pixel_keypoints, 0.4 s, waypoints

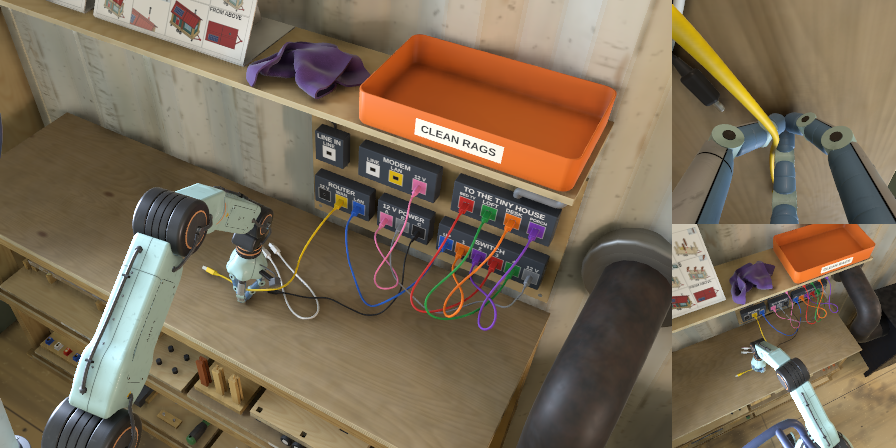R -224 172 1659, -16 74 65, -93 12 -36, 0, tips 0 -7 147, 6 4 149, -6 4 148. Base. Camera 1298, 0 -72 -70

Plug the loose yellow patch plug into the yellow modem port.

R412553503421601507396606498t500473499i518510497m482509498 B500500500
